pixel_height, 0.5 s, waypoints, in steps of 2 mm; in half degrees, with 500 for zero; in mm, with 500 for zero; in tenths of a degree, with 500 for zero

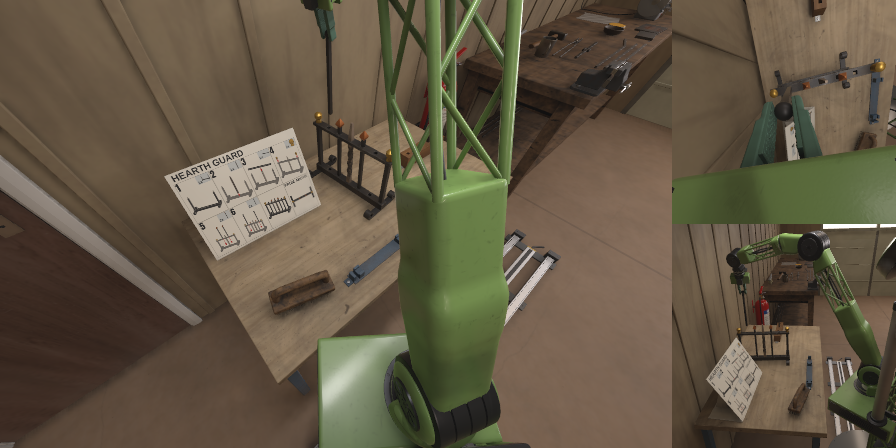R -19 245 869, 21 95 21, 71 0 -70, 21. Base. Camera 1487, 0 78 62, 100 0 0

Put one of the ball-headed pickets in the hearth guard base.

R327053603500499500479 B500500500
